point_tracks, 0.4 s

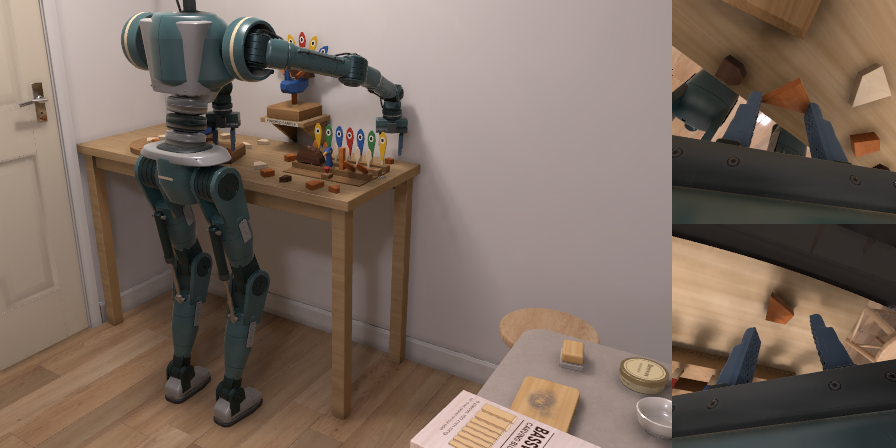R 196 -258 2338, 0 93 36, 100 2 -5, 53. L -385 -266 2267, 0 93 36, 100 2 -5, 46. Base. Camera 643, 0 -93 -36
0: (390.9, 117.4, 2.295)
1: (379.6, 150.6, 2.340)
2: (400.0, 150.9, 2.336)
10: (221.8, 111.7, 2.224)
11: (233.3, 146.3, 2.265)
12: (214.5, 146.0, 2.268)
base: (0.000, 0.000, 0.000)

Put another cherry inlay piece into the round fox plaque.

0: (390.8, 117.4, 2.295)
1: (379.5, 150.5, 2.339)
2: (399.9, 150.8, 2.335)
10: (206.1, 102.9, 2.305)
11: (217.3, 136.4, 2.347)
12: (199.7, 136.4, 2.348)
